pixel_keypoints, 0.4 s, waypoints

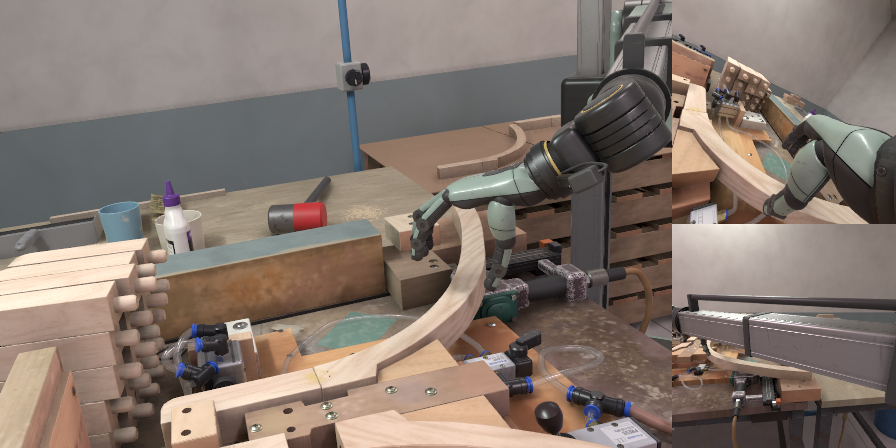R 138 46 779, -24 90 38, -86 -38 35, 74, tips 15 2 124, 21 91 125, 4 91 125, -12 92 121. Camera 416, -10 -94 -32

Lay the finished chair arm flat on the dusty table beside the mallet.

R648424501651592504575538506t500501500i500498500m500500500r500500500
